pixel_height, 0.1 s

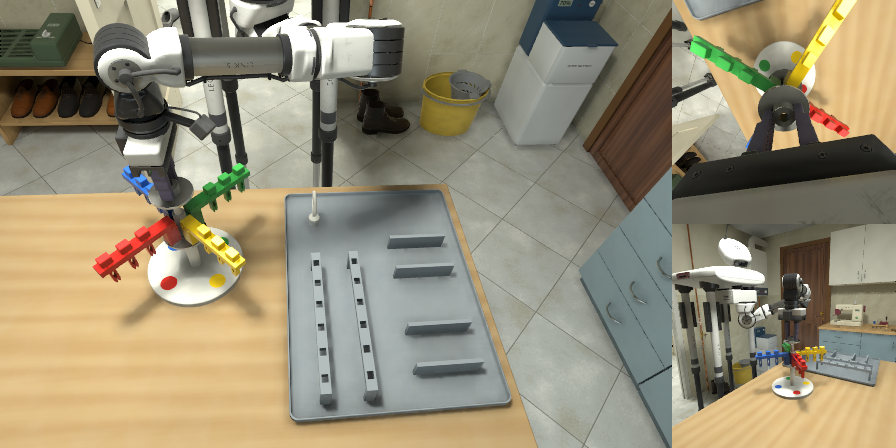R -246 523 493, 0 100 0, 9 0 -100, 28. Base. Camera 761, 4 78 63, 100 -5 0

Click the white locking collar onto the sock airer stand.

R168185236500500500472 B500500500
